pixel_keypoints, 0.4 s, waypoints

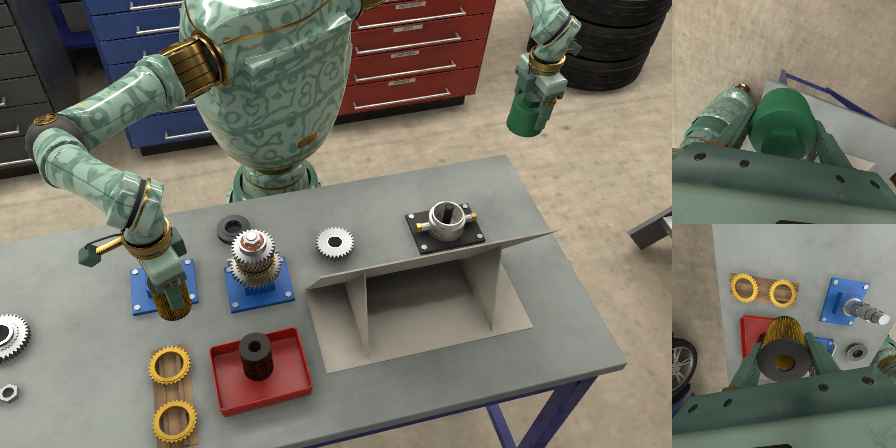R -271 104 1023, 1 63 77, -57 -63 52, 56. L 423 -245 1391, -1 62 78, 37 73 -58, 77. Base. Camera 1105, 1 -63 -78

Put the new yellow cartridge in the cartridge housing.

R400456533419546534400508527 L705265500702351502680313498 B500500500
